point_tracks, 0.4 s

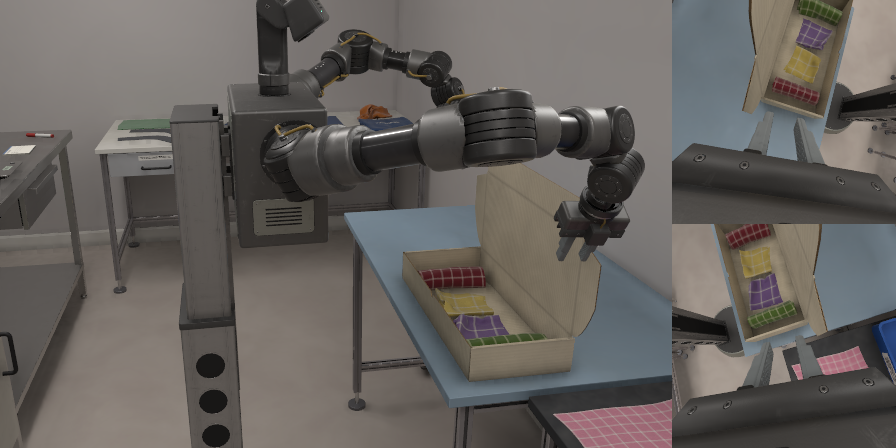R 439 55 1245, -7 65 76, 100 1 8, 33. L 333 -164 1851, 9 98 -17, -97 5 -25, 30. Base. Camera 776, -1 -94 -34
0: (595.4, 209.3, 1.154)
1: (558.2, 252.3, 1.243)
2: (585.7, 252.6, 1.247)
10: (450.6, 121.9, 1.871)
11: (447.5, 163.8, 1.845)
12: (464.2, 163.3, 1.857)
base: (0.000, 0.000, 0.000)

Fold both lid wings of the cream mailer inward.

0: (625.7, 215.4, 1.152)
1: (585.1, 254.9, 1.244)
2: (609.9, 253.3, 1.252)
10: (465.4, 123.8, 1.896)
11: (462.9, 164.4, 1.863)
12: (480.1, 163.6, 1.871)
